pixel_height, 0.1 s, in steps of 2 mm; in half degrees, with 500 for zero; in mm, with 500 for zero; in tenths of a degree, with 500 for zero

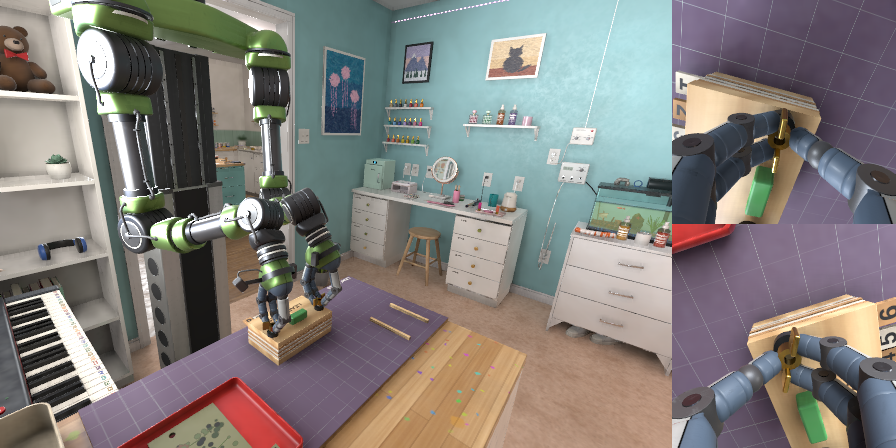R -116 416 598, -4 100 3, -60 -5 80, 5, tips 0 -10 145, 12 15 147, -12 9 146. L -22 416 709, -3 100 -3, 86 0 -51, 6, tips 0 12 145, 12 -11 146, -12 -12 146. Base. Camera 1370, 1 30 96, 100 -4 0

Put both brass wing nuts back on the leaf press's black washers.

R274323477500500500499t500499500i500501500m500501500 L320298476500500500499t500501500i500499500m500499500 B500500500
